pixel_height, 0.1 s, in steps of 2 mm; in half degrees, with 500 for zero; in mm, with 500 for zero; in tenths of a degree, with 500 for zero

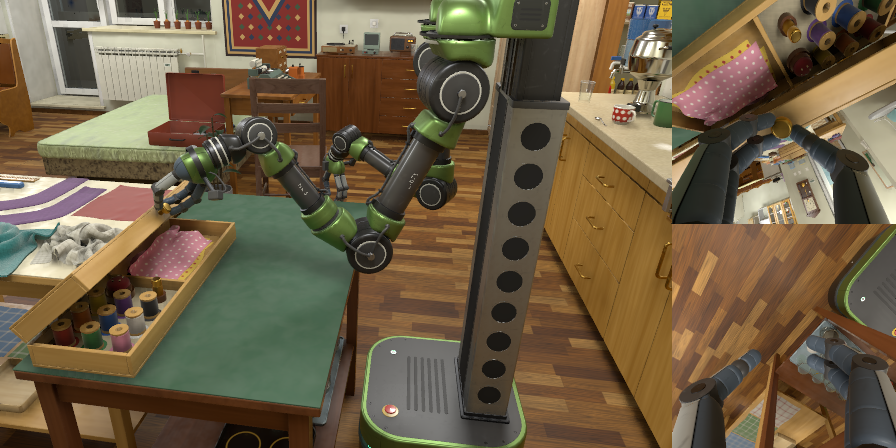R 1 662 1684, 0 100 0, 56 1 -83, 50, tips 0 -34 146, 12 32 147, -12 33 147. L -342 401 957, -67 74 9, -53 -39 -75, 11, tips 0 14 144, 12 -17 146, -12 -10 145. Base. Camera 1371, 1 42 91, 100 -1 0

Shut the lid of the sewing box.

R333194354500500500501t500500500i500500500m500500500 L169208480501500504489t500485493i500515493m500509496 B500500500
